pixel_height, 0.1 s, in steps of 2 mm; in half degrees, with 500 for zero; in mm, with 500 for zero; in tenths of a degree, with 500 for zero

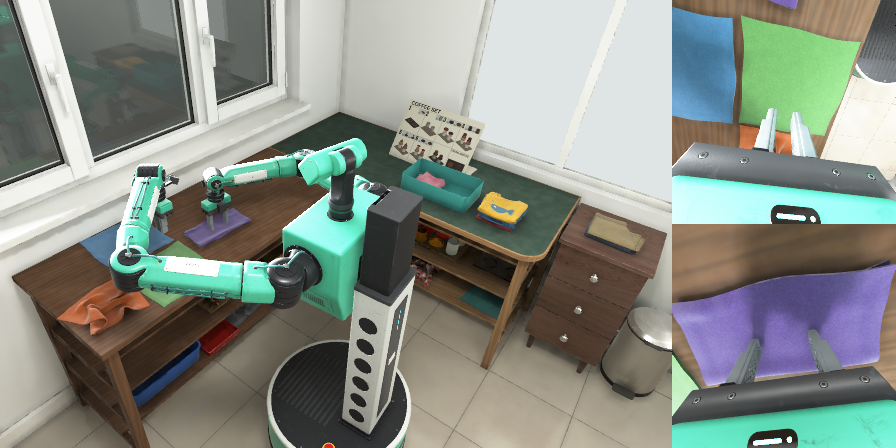R -413 1176 1557, 0 100 0, 67 0 74, 60. L -542 1016 1307, 0 100 1, 79 0 -62, 18. Base. Camera 1963, 3 60 80, 100 -5 0

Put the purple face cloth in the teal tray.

R218223392500500500500 L161227474 B500500500
